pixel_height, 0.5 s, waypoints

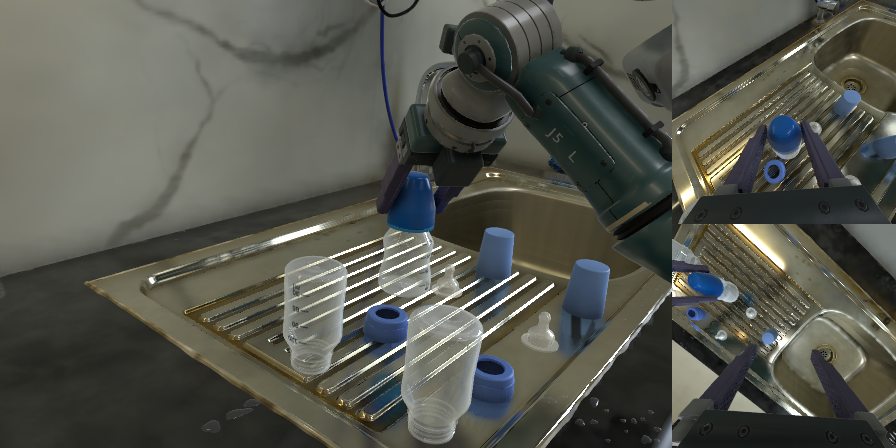R 212 71 755, -10 99 -8, 10 9 99, 80. L 91 173 579, -13 73 67, 98 0 19, 49. Camera 297, 2 33 94, 100 -6 0

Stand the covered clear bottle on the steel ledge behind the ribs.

R495091226 L323170126500499500492
